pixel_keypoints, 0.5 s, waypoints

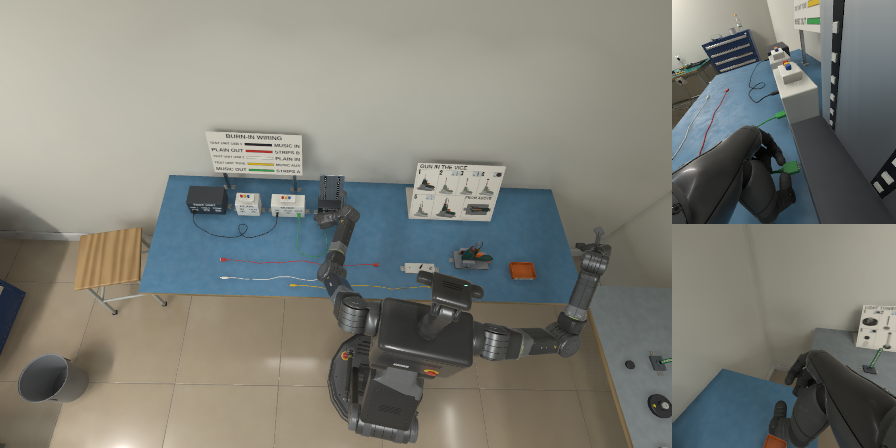R 946 78 1492, -5 -19 98, 100 2 6, 13, tips 18 27 106, 17 67 108, 6 44 74, -10 40 66, -22 39 60. L -61 -22 1932, -9 14 99, 99 -7 10, 4, tips 17 -33 106, 18 -59 109, 6 -46 63, -10 -43 56, -22 -42 51. Base. Camera 1710, 5 -49 -87

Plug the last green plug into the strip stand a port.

R770541500744529501750529500t500499500i500500500m499500500r500500499l501500499 L489484502488489501486489502t504481489i505520486m500501501r501501500l500500500 B500499500
